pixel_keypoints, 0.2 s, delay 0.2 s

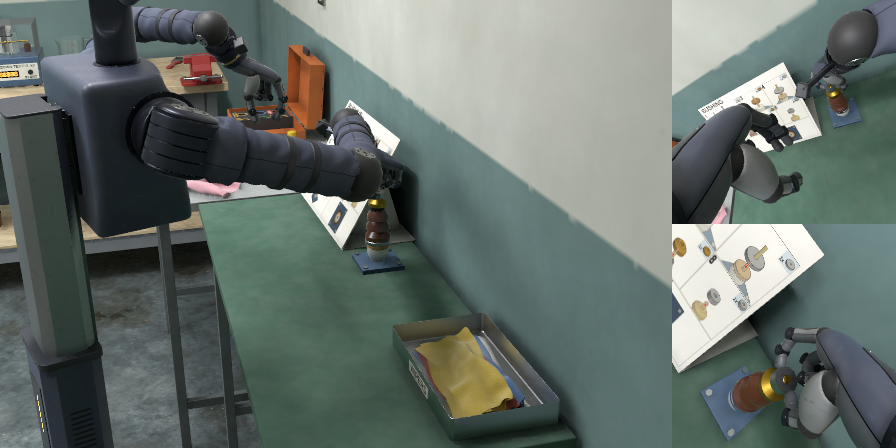R 96 -60 1950, 3 92 38, 73 -28 62, 8, tips 4 31 107, 30 62 109, 6 45 69, -10 42 62, -21 41 56. L -153 -237 1876, 4 94 33, -86 21 -47, 33, tips 16 -22 125, 24 -71 126, 6 -71 126, -10 -40 66, -22 -39 59. Base. Camera 843, -2 -93 -37

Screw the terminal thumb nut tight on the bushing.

R541384500538462502544458499t511502498i491498498m500500499r500500500l500500500 L426255500418340499441335501t500500500i500499500m500500500r500500500l500500500 B500500500
